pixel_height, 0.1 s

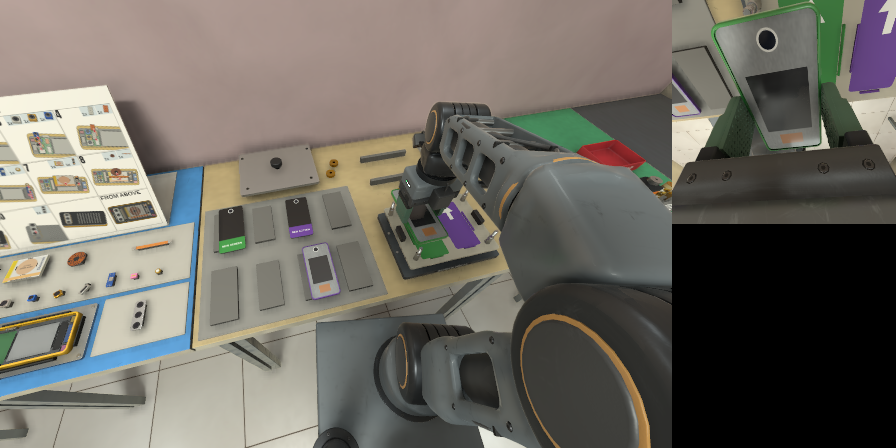R 172 415 334, -1 100 1, 97 1 26, 66. Base. Head -4 54. Camera 548, 0 81 58, 100 0 0

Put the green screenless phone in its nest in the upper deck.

R429212105500503499494 B500500500
